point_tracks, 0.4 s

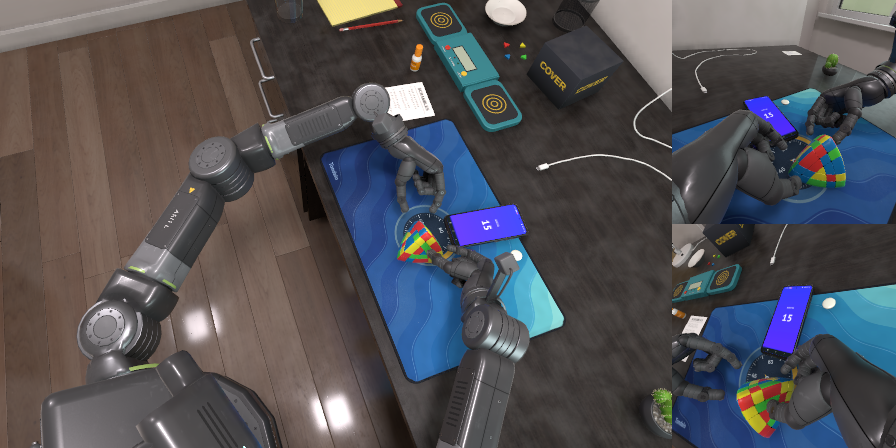R 204 53 805, -57 -40 71, 81 -14 57, 24, tips 15 20 124, 15 74 125, 6 44 74, -10 40 66, -22 39 59. L 164 -35 834, -1 94 35, -100 -3 4, 24, tips 15 -19 124, 15 -74 126, 6 -43 74, -10 -41 66, -21 -39 60. Camera 801, 2 -41 -91
0: (495.8, 282.7, 0.719)
1: (434.7, 253.0, 0.793)
2: (450.1, 248.9, 0.818)
3: (0.015, 0.020, 0.124)
4: (0.015, 0.074, 0.125)
5: (0.006, 0.044, 0.074)
6: (-0.010, 0.040, 0.066)
7: (-0.022, 0.039, 0.059)
10: (423.5, 144.0, 0.792)
11: (407.2, 204.9, 0.835)
12: (429.7, 205.4, 0.833)
13: (0.015, -0.019, 0.124)
14: (0.015, -0.074, 0.126)
15: (0.006, -0.043, 0.074)
16: (-0.010, -0.041, 0.066)
17: (-0.021, -0.039, 0.060)

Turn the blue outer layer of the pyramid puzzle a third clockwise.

0: (489.5, 285.9, 0.724)
1: (428.3, 257.4, 0.796)
2: (443.4, 252.5, 0.821)
3: (0.015, 0.019, 0.124)
5: (0.006, 0.043, 0.073)
6: (-0.010, 0.040, 0.065)
7: (-0.021, 0.039, 0.059)
10: (408.8, 114.3, 0.765)
11: (389.6, 180.6, 0.807)
12: (430.4, 177.0, 0.807)
13: (0.015, 0.005, 0.125)
14: (0.015, -0.099, 0.126)
